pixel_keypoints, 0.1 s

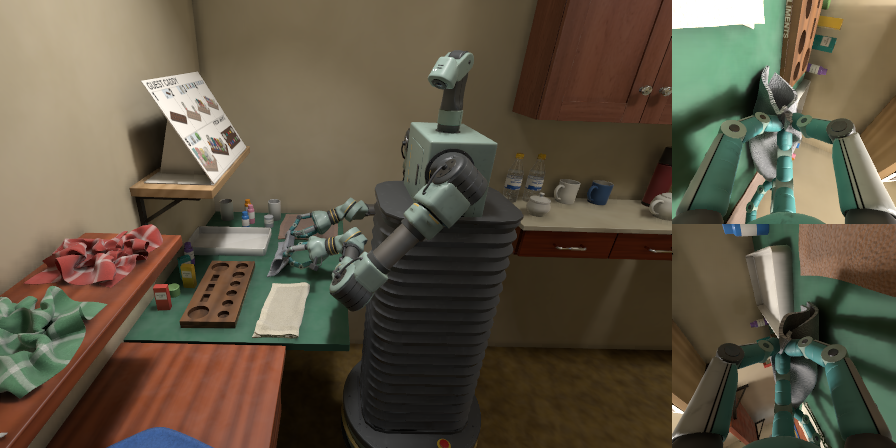R -164 33 1430, -93 37 3, 36 92 -19, 5, tips 0 -12 145, 8 5 142, -9 4 143. L -163 110 1269, -92 23 31, -38 -39 -84, 6, tips 0 14 145, 8 -5 142, -9 -4 143. Base. Camera 1511, 4 -90 -43

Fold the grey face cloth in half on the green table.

R491499504461509504464522503t500518489i480487485m522489484 L489541505456550508459552501t500481489i480512485m520510485 B500500500
